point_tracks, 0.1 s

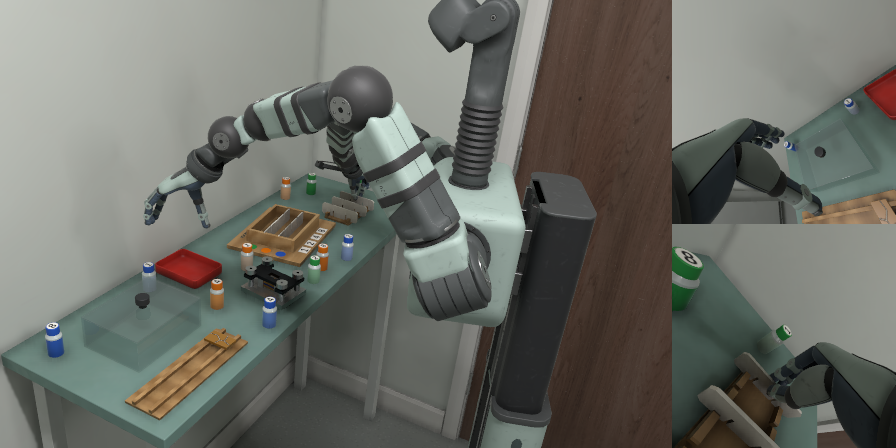R 63 -85 1930, -1 84 54, 51 -46 72, 0, tips 13 31 105, 20 43 106, 5 44 105, -8 34 55. L -288 -8 1203, -8 89 45, 99 13 -10, 81, tips 13 10 103, 18 -89 104, 3 -89 105, -11 -90 102. Base. Camera 825, 8 -89 -45
0: (357.3, 157.7, 1.865)
1: (354.5, 195.6, 1.922)
2: (357.9, 192.6, 1.937)
3: (0.013, 0.031, 0.105)
4: (0.020, 0.043, 0.106)
5: (0.005, 0.044, 0.105)
6: (-0.008, 0.034, 0.055)
10: (176.6, 157.5, 1.150)
11: (205.1, 222.2, 1.198)
12: (152.5, 215.0, 1.208)
13: (0.013, 0.010, 0.103)
14: (0.018, -0.089, 0.104)
15: (0.003, -0.089, 0.105)
16: (-0.011, -0.090, 0.102)
base: (0.000, 0.000, 0.000)

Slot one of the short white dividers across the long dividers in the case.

0: (357.3, 156.6, 1.864)
1: (354.5, 194.5, 1.921)
2: (357.8, 191.6, 1.936)
3: (0.014, 0.041, 0.101)
4: (0.019, 0.040, 0.104)
5: (0.005, 0.038, 0.103)
6: (-0.008, 0.034, 0.053)
10: (176.4, 157.5, 1.150)
11: (205.0, 222.2, 1.198)
12: (152.4, 215.0, 1.208)
